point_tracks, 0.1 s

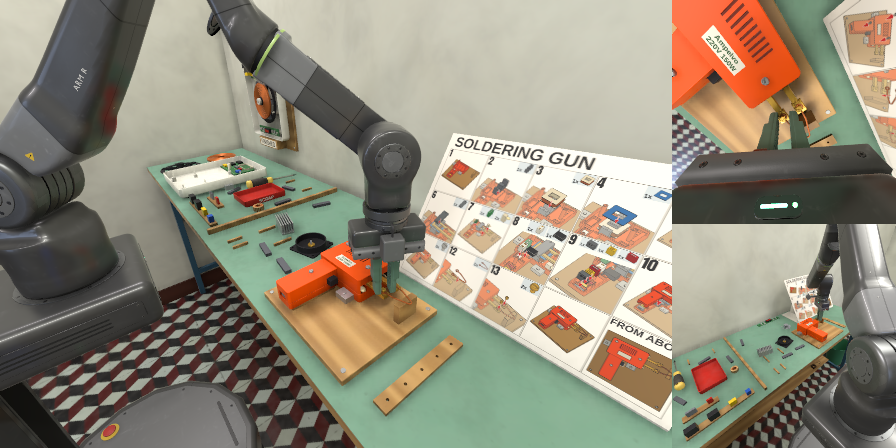R 82 103 519, 5 88 47, 99 -11 10, 14. Base. Camera 402, -5 -88 -47
0: (384.9, 221.0, 0.463)
1: (373.5, 284.9, 0.517)
2: (393.0, 282.3, 0.520)
base: (0.000, 0.000, 0.000)

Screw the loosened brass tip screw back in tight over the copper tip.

0: (385.1, 221.0, 0.463)
1: (375.7, 287.7, 0.511)
2: (390.5, 279.7, 0.527)
